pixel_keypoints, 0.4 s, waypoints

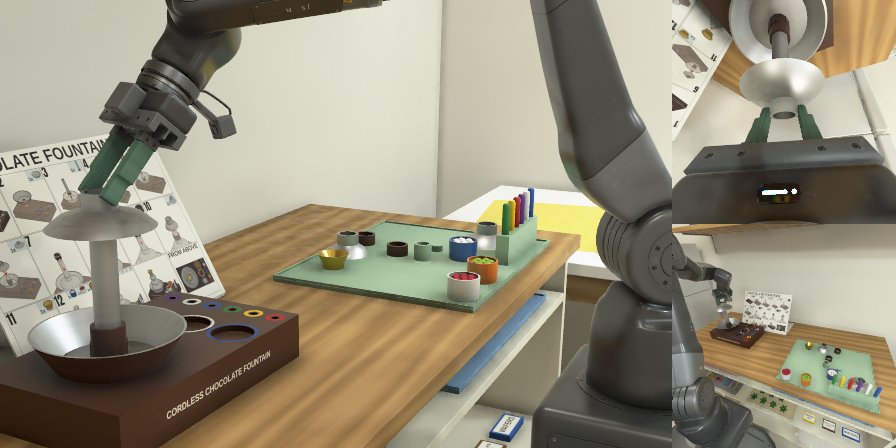R -257 -38 980, -48 85 -24, 67 18 -72, 39. Base. Camera 1296, 0 -97 -23

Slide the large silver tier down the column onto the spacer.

R326413517259540515282554521 B500500500
